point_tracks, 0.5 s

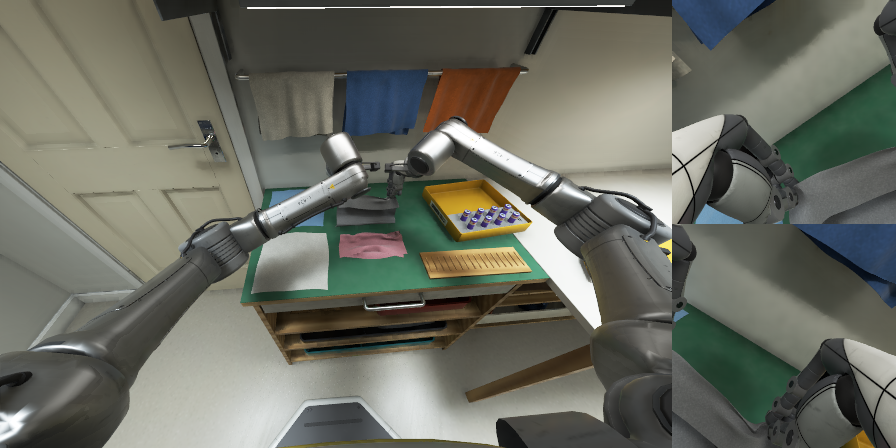R 183 -104 739, -6 67 74, -3 -74 67, 0, tips 17 39 132, 24 49 134, 8 50 135, -11 52 132. L 21 -98 730, 3 69 73, 9 72 -68, 0, tips 18 -48 132, 25 -61 137, 6 -56 134, -12 -51 132. Base. Head -4 45. Camera 563, 0 -70 -72
0: (400.7, 159.5, 0.650)
1: (391.1, 193.5, 0.733)
2: (390.0, 189.6, 0.746)
3: (0.017, 0.039, 0.132)
4: (0.024, 0.049, 0.134)
5: (0.008, 0.050, 0.135)
6: (-0.011, 0.052, 0.132)
10: (341.3, 160.2, 0.643)
11: (341.9, 194.9, 0.723)
12: (341.2, 191.1, 0.737)
13: (0.018, -0.048, 0.132)
14: (0.025, -0.061, 0.137)
15: (0.006, -0.056, 0.134)
16: (-0.012, -0.051, 0.132)
base: (0.000, 0.000, 0.000)
head: (-0.064, 0.792)

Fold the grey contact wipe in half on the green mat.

0: (396.5, 163.2, 0.688)
1: (387.8, 195.0, 0.771)
2: (386.8, 191.2, 0.784)
3: (0.019, 0.065, 0.121)
4: (0.019, 0.034, 0.126)
5: (0.006, 0.042, 0.130)
10: (340.2, 163.7, 0.680)
11: (341.0, 196.3, 0.761)
12: (340.3, 192.5, 0.775)
13: (0.021, -0.074, 0.119)
14: (0.021, -0.036, 0.126)
15: (0.006, -0.049, 0.131)
